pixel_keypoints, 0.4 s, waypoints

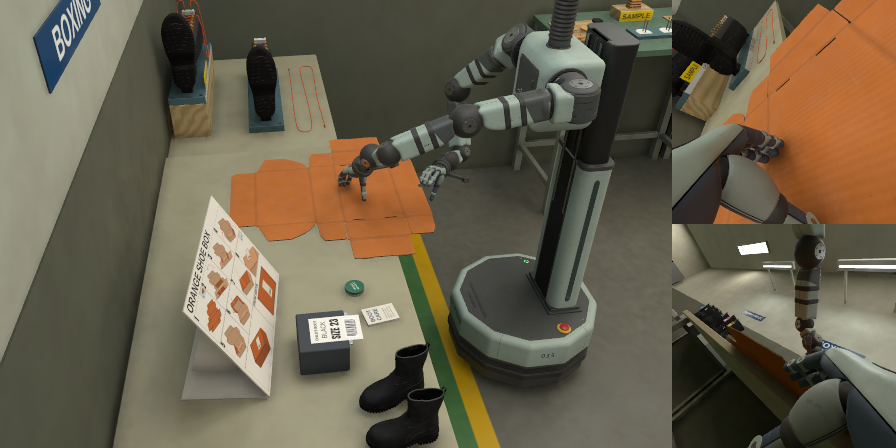R 309 -108 2149, -42 86 -31, -26 -44 -86, 81, tips 13 -11 103, 18 89 104, 3 89 105, -11 90 102. L 60 -104 2019, -2 80 60, 51 52 -68, 81, tips 12 10 103, 18 -89 104, 4 -88 106, -11 -90 102. Base. Camera 1890, -1 -81 -58

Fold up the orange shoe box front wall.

R593406494583461494578439494t500500500i500500500m500500500r500500500 L519402504528464502511442503t501499500i500499500m496496500 B500500500
